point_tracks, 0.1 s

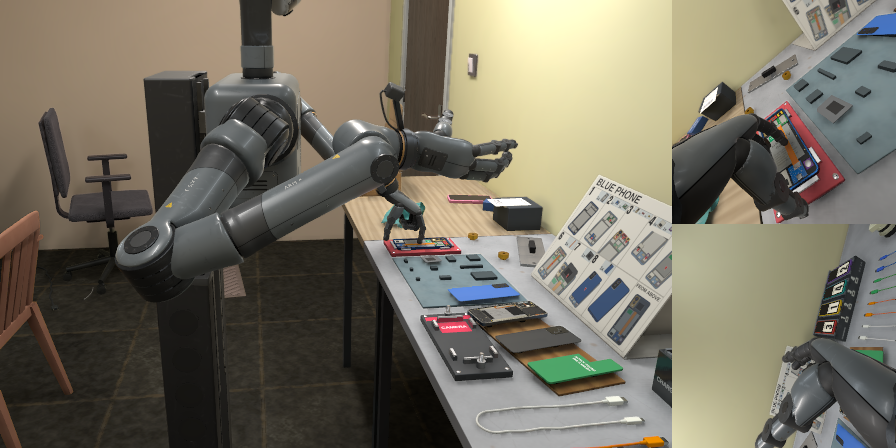R 235 -151 1038, 59 -41 70, 77 55 -33, 96, tips 17 -13 122, 29 106 123, 6 107 125, -18 107 121. L 190 36 1741, -10 95 28, -99 -6 -16, 53, tips 17 2 124, 28 -90 125, 6 -44 75, -13 -40 67. Base. Camera 610, 1 -95 -31
0: (442.2, 156.5, 0.955)
1: (447.1, 115.2, 1.057)
2: (505.8, 150.1, 1.019)
3: (0.017, -0.013, 0.122)
4: (0.029, 0.106, 0.123)
5: (0.006, 0.107, 0.125)
6: (-0.018, 0.107, 0.121)
10: (408.7, 194.2, 1.707)
11: (390.2, 235.1, 1.735)
12: (415.5, 236.5, 1.747)
13: (0.017, 0.002, 0.124)
14: (0.028, -0.090, 0.125)
15: (0.006, -0.044, 0.075)
16: (-0.013, -0.040, 0.067)
base: (0.000, 0.000, 0.000)

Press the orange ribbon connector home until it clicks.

0: (444.9, 156.5, 0.956)
1: (449.5, 115.5, 1.059)
2: (508.2, 150.5, 1.021)
10: (409.0, 198.0, 1.711)
11: (387.5, 237.5, 1.738)
12: (413.6, 240.6, 1.751)
14: (0.029, -0.098, 0.125)
